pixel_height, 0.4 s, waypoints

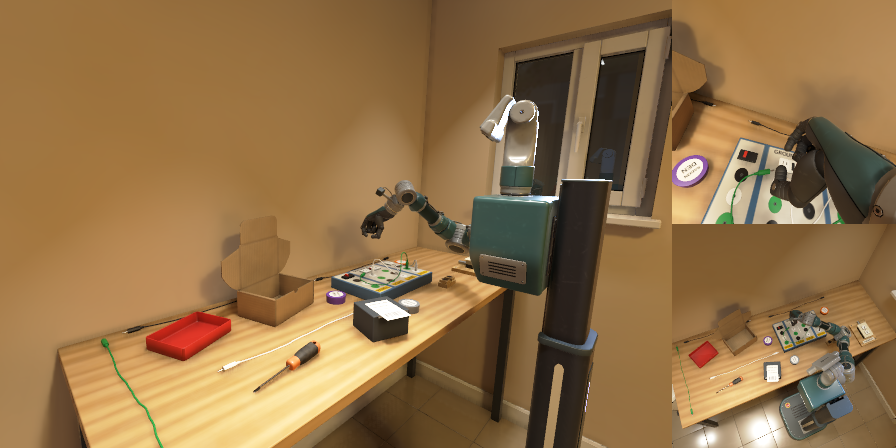R 132 255 1226, -24 96 -16, -57 0 82, 13, tips 18 28 107, 17 66 108, 7 44 74, -10 40 66, -21 39 60. Base. Camera 453, 0 16 99, 100 -2 0

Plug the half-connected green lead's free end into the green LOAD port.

R362270070524471473501t500500500i500501500m500500500r500500500l500500500 B500500500
